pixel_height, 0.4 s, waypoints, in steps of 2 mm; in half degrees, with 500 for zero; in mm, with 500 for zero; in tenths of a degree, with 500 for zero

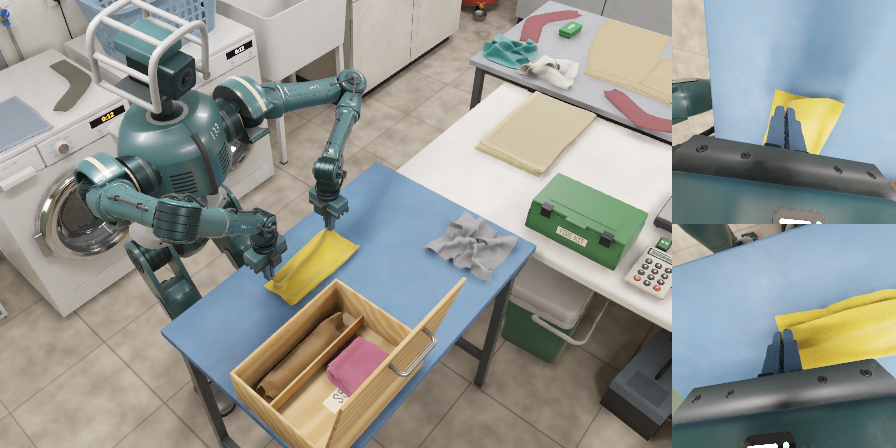R -225 1227 1012, -3 100 4, 67 -1 74, 3. L -62 1228 1194, -1 100 -1, 74 0 -67, 3. Base. Camera 2084, -3 72 70, 100 4 0

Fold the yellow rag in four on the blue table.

R267278415497500497503 L327229415499500499502 B500500500
